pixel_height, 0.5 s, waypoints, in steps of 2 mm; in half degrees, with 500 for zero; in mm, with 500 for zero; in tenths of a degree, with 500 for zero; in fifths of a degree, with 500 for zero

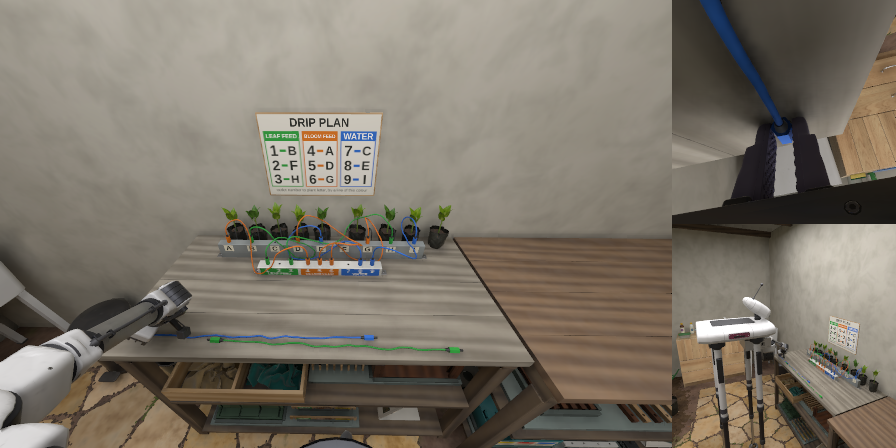R -560 620 354, -70 71 1, -2 -1 -100, 15. Base. Head 0 34. Camera 1436, 0 57 83, 100 0 0

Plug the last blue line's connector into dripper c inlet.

R134315444503497497485 B500500500 E501500
